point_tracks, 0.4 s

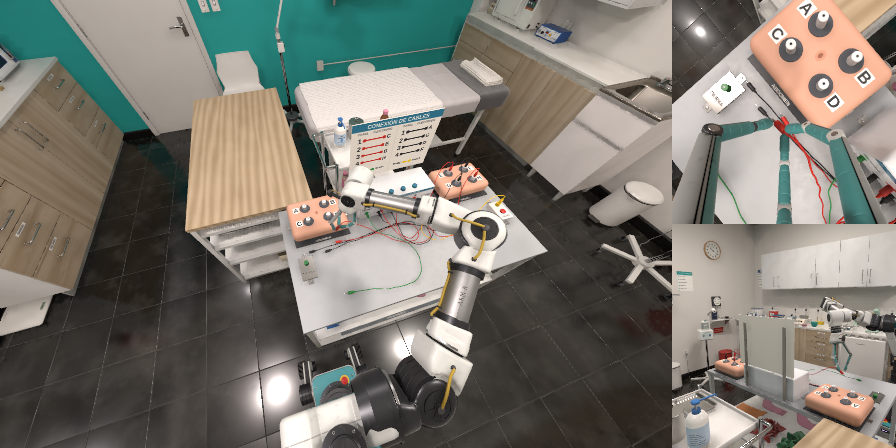R 14 5 977, -22 50 84, 77 -43 46, 17, tips 0 -27 200, 7 4 200, -8 6 200. Base. Camera 975, 0 -55 -84
0: (345.3, 208.9, 0.877)
1: (335.0, 226.1, 0.969)
2: (341.5, 222.4, 0.986)
3: (0.000, -0.027, 0.200)
4: (0.007, 0.004, 0.200)
5: (-0.008, 0.006, 0.200)
base: (0.000, 0.000, 0.000)

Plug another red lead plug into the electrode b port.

0: (330.6, 197.3, 0.867)
1: (330.2, 210.9, 0.978)
2: (333.6, 207.5, 0.983)
3: (0.000, -0.026, 0.200)
4: (-0.002, 0.004, 0.197)
5: (0.001, 0.005, 0.198)
